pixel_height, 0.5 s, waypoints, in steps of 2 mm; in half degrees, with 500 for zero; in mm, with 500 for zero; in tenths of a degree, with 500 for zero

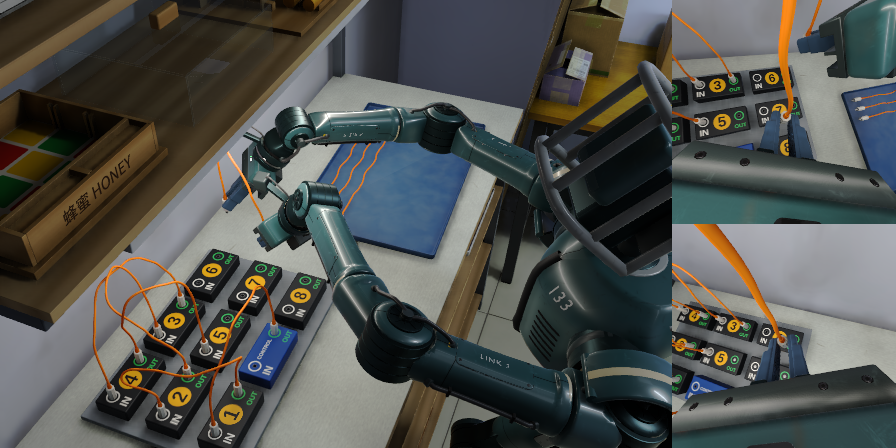R -209 859 1071, -64 77 -5, -9 -1 100, 13. L -127 861 964, -45 77 45, 70 0 71, 13. Base. Camera 1882, 0 65 76, 100 0 0

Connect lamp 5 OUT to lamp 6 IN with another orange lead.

R229200511500500500488 L267237511500500500487 B501523510
